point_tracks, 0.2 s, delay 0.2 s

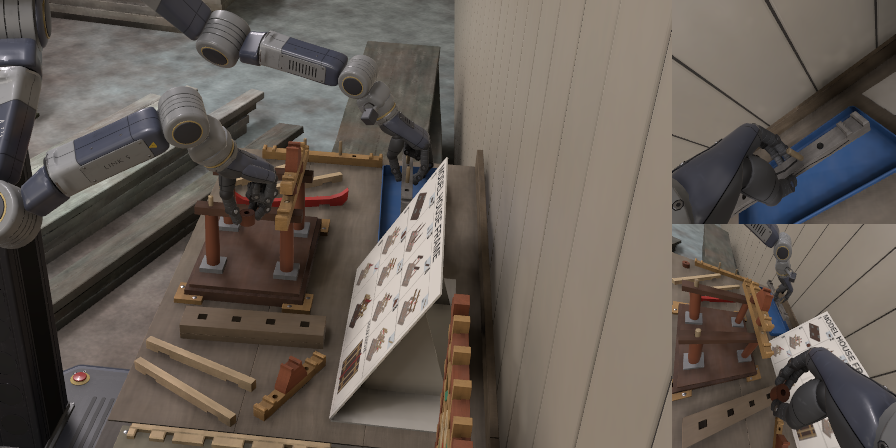R -145 -18 1504, -3 85 52, 77 -31 55, 18, tips 15 29 124, 24 62 125, 6 63 125, -10 43 56, -22 42 51. L 149 -99 1920, -4 85 52, -100 -7 4, 17, tips 15 -29 124, 24 -62 125, 7 -62 125, -10 -43 56, -22 -42 51. Base. Camera 1026, 3 -85 -52
0: (244.0, 145.7, 1.441)
1: (235.8, 215.6, 1.493)
2: (255.3, 208.4, 1.514)
3: (0.015, 0.029, 0.124)
4: (0.024, 0.062, 0.125)
5: (0.006, 0.063, 0.125)
6: (-0.010, 0.043, 0.056)
7: (-0.022, 0.042, 0.051)
10: (411.7, 122.6, 1.857)
11: (398.1, 174.7, 1.921)
12: (416.2, 175.8, 1.919)
13: (0.015, -0.029, 0.124)
14: (0.024, -0.062, 0.125)
15: (0.007, -0.062, 0.125)
16: (-0.010, -0.043, 0.056)
17: (-0.022, -0.042, 0.051)
base: (0.000, 0.000, 0.000)

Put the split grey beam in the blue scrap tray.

0: (244.7, 146.1, 1.441)
1: (240.3, 214.6, 1.497)
2: (252.3, 210.2, 1.510)
3: (0.016, 0.038, 0.122)
4: (0.023, 0.058, 0.124)
5: (0.006, 0.058, 0.123)
7: (-0.021, 0.041, 0.052)
10: (409.9, 135.9, 1.875)
11: (400.0, 187.2, 1.938)
12: (410.8, 188.0, 1.937)
13: (0.016, -0.042, 0.120)
14: (0.023, -0.054, 0.123)
15: (0.006, -0.057, 0.123)
16: (-0.011, -0.042, 0.056)
17: (-0.021, -0.041, 0.052)
